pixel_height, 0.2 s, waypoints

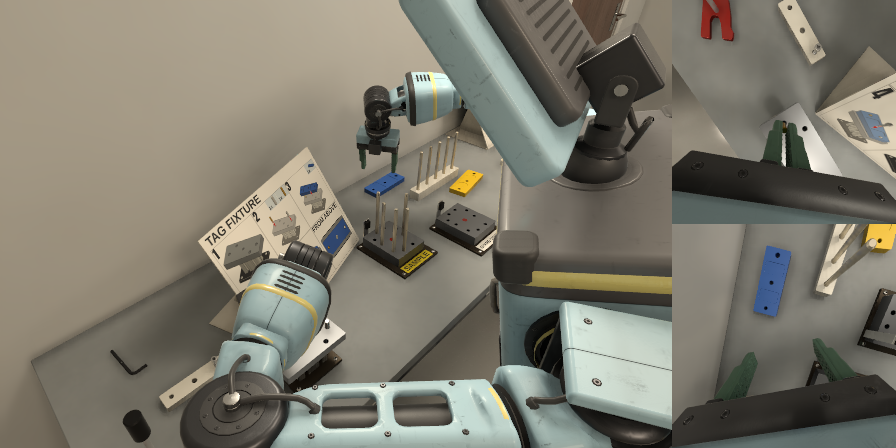R 106 635 1099, 6 98 19, 95 0 -31, 78. L -117 667 495, -28 96 -1, 2 2 100, 7. Base. Camera 787, -2 61 79, 100 3 0

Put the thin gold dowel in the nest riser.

R383171074506549497500 L282347120501501499494 B500500500
